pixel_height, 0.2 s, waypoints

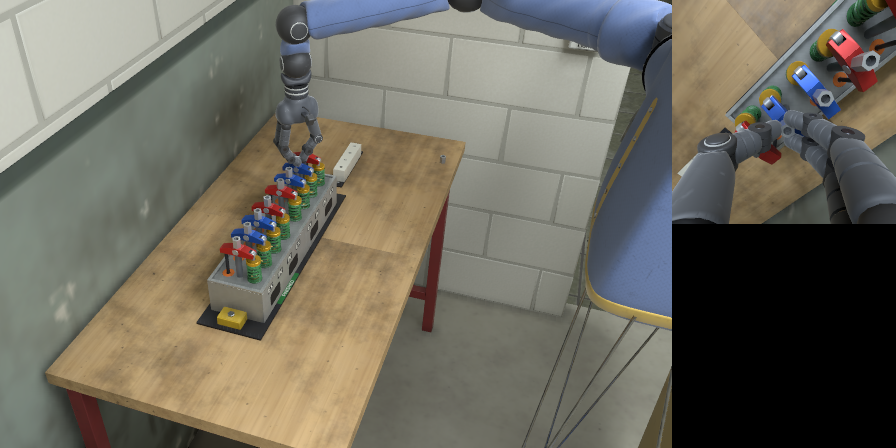R -95 958 1595, 0 100 -1, -91 0 -42, 1, tips 0 -13 176, 15 9 177, -15 11 178. Base. Camera 1162, 0 60 80, 100 0 0

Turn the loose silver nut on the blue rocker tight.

R297155206500547500499t500520491i500485492m500482492 B500500500
